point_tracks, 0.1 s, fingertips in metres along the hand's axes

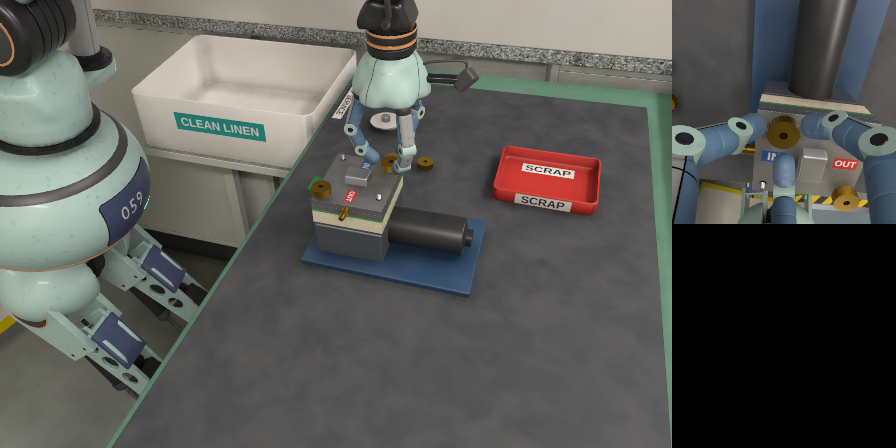R 73 -92 800, 6 75 65, -67 52 -54, 30, tips 0 -23 146, 20 11 146, -20 12 147. Base. Camera 603, -6 -75 -66
0: (390.1, 71.3, 0.722)
1: (401.6, 145.6, 0.814)
2: (378.2, 162.9, 0.787)
3 thumb: (0.000, -0.023, 0.146)
4 index: (0.020, 0.011, 0.146)
5 middle: (-0.020, 0.012, 0.147)
base: (0.000, 0.000, 0.000)

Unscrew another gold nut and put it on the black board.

0: (389.6, 76.8, 0.726)
1: (406.9, 153.3, 0.811)
2: (373.1, 163.5, 0.799)
3 thumb: (0.000, -0.024, 0.147)
